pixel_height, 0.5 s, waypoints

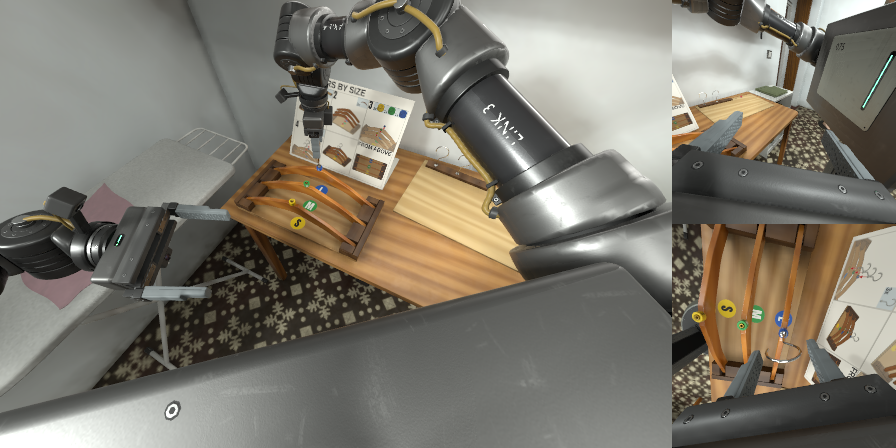R -54 432 547, 0 100 0, 5 0 100, 62. L -183 298 144, 99 12 2, 1 6 -100, 110. Base. Camera 645, 0 84 54, 100 0 0

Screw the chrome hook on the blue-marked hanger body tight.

R316145214500407500461 L210249347 B500500500
